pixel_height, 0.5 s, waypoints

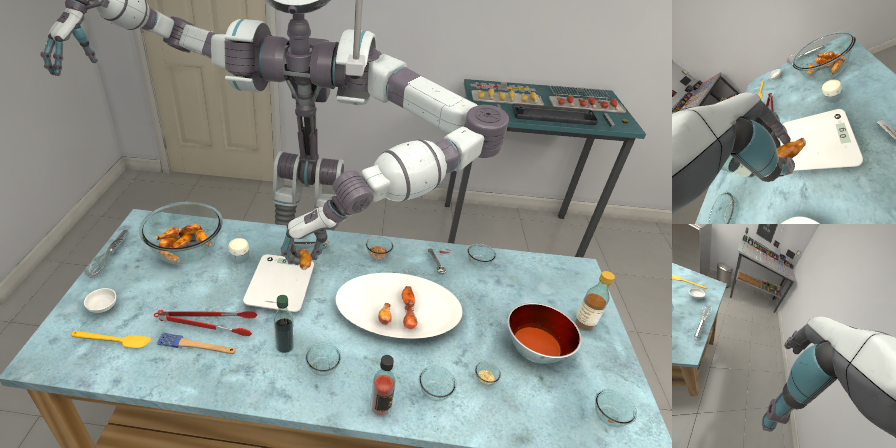R -861 611 1648, 0 100 -1, -54 -1 -84, 119, tips 21 -14 152, 30 130 154, 6 130 155. L -61 905 1037, -3 100 4, 98 2 18, 27, tips 20 -32 153, 30 -78 154, 6 -81 155. Base. Camera 1060, 2 61 79, 100 -3 0

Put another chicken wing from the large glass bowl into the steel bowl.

R074063449t500500500i500500500m500500500 L375270153501455501485t501491498i500505499m500503499 B500500500
